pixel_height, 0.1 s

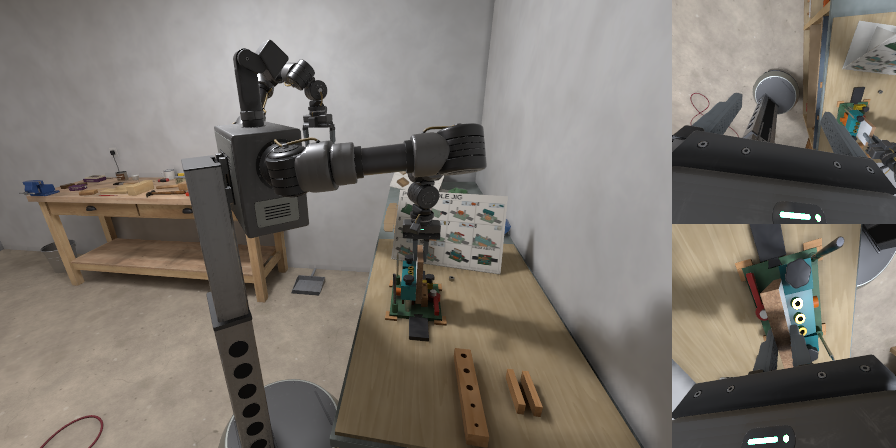R 241 506 939, 0 100 0, -98 0 21, 18. L -76 202 1361, 0 100 0, 87 0 -50, 110. Base. Camera 691, -2 37 93, 100 5 0

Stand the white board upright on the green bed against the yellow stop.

R419257180500500500483 L319145488 B500500500
